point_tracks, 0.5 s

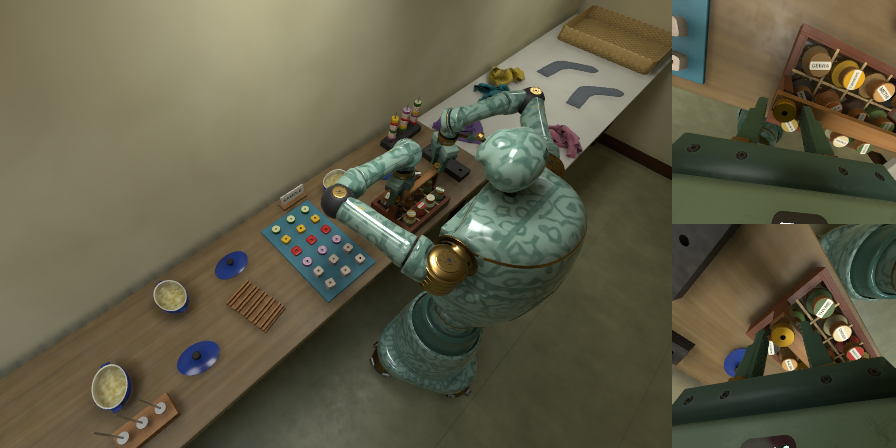R 384 -221 1321, -2 59 81, 28 78 -56, 41. L 210 -93 1224, -2 58 81, 63 -63 47, 41. Base. Camera 1958, 2 -58 -82
0: (445.4, 139.6, 1.224)
1: (433.1, 158.9, 1.338)
2: (440.3, 170.0, 1.304)
10: (401.0, 172.4, 1.127)
11: (399.9, 191.4, 1.238)
12: (390.3, 201.7, 1.210)
base: (0.000, 0.000, 0.000)

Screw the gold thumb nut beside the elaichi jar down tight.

0: (445.4, 139.6, 1.224)
1: (428.5, 162.9, 1.325)
2: (444.8, 165.6, 1.318)
10: (400.8, 172.5, 1.127)
11: (391.0, 190.5, 1.241)
12: (399.1, 203.1, 1.207)
